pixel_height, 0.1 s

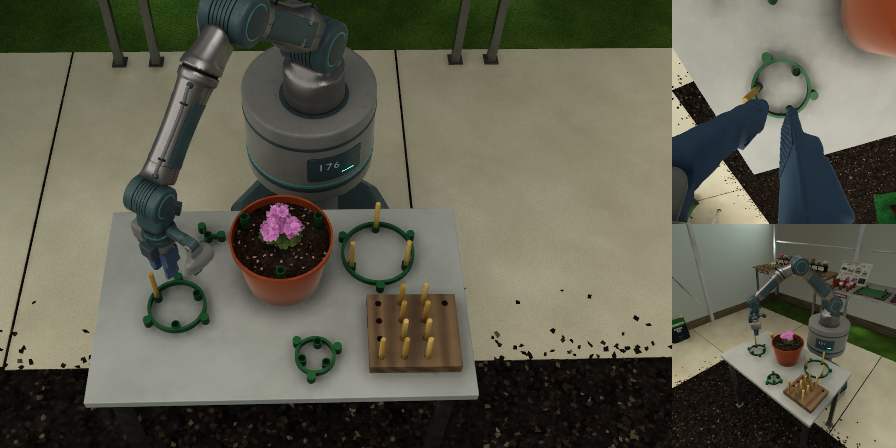R -323 1490 935, 0 100 0, 81 0 -58, 19. Base. Camera 1657, 1 82 58, 100 -2 0

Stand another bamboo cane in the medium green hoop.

R193276177500500500500 B500500500
